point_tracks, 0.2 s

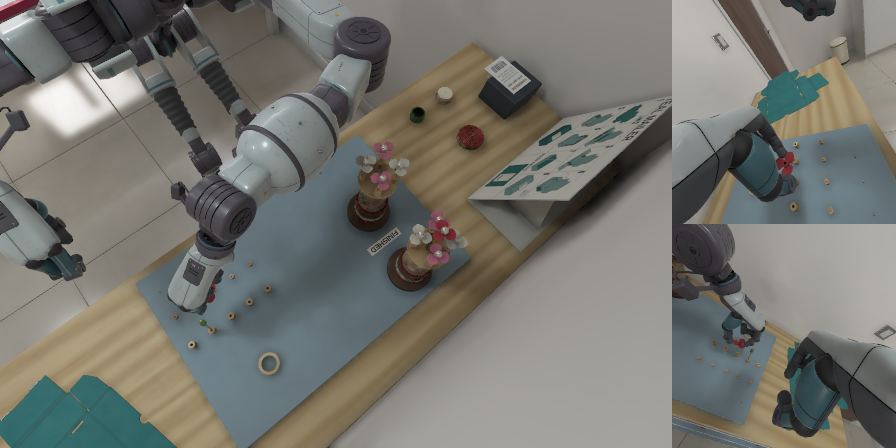R -453 48 661, -4 35 94, 55 79 -27, 12, tips 24 35 133, 26 81 135, 9 54 92. L -262 136 781, -4 34 94, 46 -83 32, 19, tips 22 -30 153, 23 -83 155, 9 -54 86. Base. Camera 949, 4 -34 -94
0: (20.9, 227.3, 0.549)
1: (68.1, 243.5, 0.666)
2: (74.7, 258.5, 0.657)
3: (0.024, 0.035, 0.133)
4: (0.026, 0.081, 0.135)
5: (0.009, 0.054, 0.092)
10: (187.2, 277.7, 0.669)
11: (211.5, 281.5, 0.788)
12: (200.5, 298.3, 0.775)
13: (0.022, -0.030, 0.153)
14: (0.023, -0.083, 0.155)
15: (0.009, -0.054, 0.086)
base: (0.000, 0.000, 0.000)

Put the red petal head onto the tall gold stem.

0: (20.8, 227.9, 0.549)
1: (68.2, 243.9, 0.666)
2: (74.8, 258.9, 0.657)
4: (0.025, 0.081, 0.135)
5: (0.009, 0.054, 0.093)
10: (180.1, 296.2, 0.657)
11: (204.6, 301.3, 0.773)
12: (196.2, 310.9, 0.766)
13: (0.022, -0.034, 0.152)
14: (0.023, -0.080, 0.154)
